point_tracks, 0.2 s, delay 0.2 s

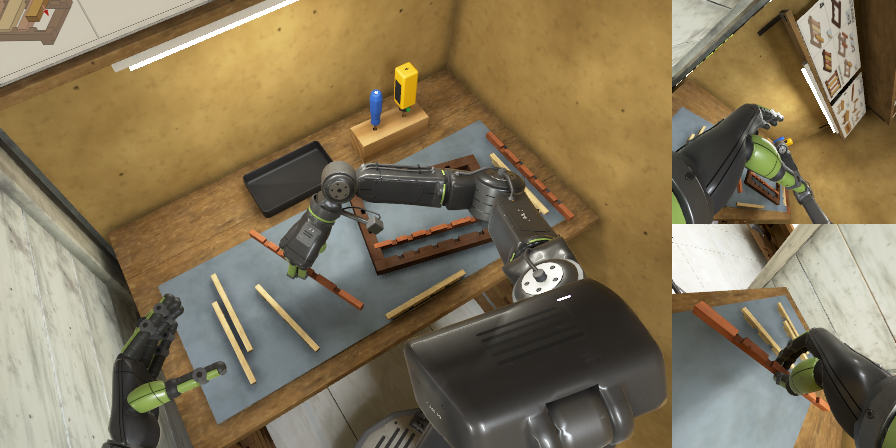R -64 91 1090, -11 46 88, -58 69 -43, 7, tips 15 36 124, 23 58 125, 7 58 125, -10 43 56, -22 41 51. L -177 136 628, 74 -63 22, 64 58 -50, 96, tips 15 12 123, 21 -106 124, 4 -106 125, -13 -107 122, -28 -104 102. Base. Camera 1078, -6 -51 -86
0: (308.4, 242.2, 0.984)
1: (308.6, 261.6, 1.096)
2: (300.9, 270.9, 1.084)
3: (0.015, 0.036, 0.124)
4: (0.023, 0.058, 0.125)
5: (0.007, 0.058, 0.125)
6: (-0.010, 0.043, 0.056)
7: (-0.022, 0.041, 0.051)
10: (107.2, 404.5, 0.602)
11: (215.0, 368.9, 0.599)
12: (167.1, 303.2, 0.658)
13: (0.015, 0.012, 0.123)
14: (0.021, -0.106, 0.124)
15: (0.004, -0.106, 0.125)
16: (-0.013, -0.107, 0.122)
17: (-0.028, -0.104, 0.102)
base: (0.000, 0.000, 0.000)

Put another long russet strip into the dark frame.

0: (345.3, 225.7, 0.999)
1: (342.3, 243.0, 1.113)
2: (339.1, 251.1, 1.106)
3: (0.017, 0.052, 0.119)
4: (0.022, 0.050, 0.122)
5: (0.006, 0.051, 0.122)
6: (-0.010, 0.044, 0.056)
7: (-0.021, 0.041, 0.051)
10: (107.1, 404.4, 0.602)
11: (215.0, 368.8, 0.600)
12: (167.0, 303.1, 0.658)
